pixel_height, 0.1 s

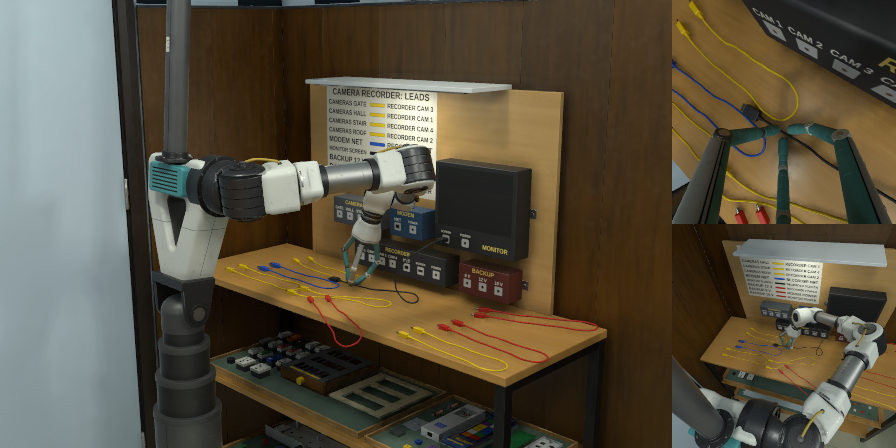R 40 704 2310, -24 94 24, 68 34 -65, 13, tips 0 -14 199, 11 5 199, -11 5 199. Base. Camera 717, 0 23 97, 100 1 0

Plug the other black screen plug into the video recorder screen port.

R351282008500500500492t500500500i493499501m508500501 B500500500
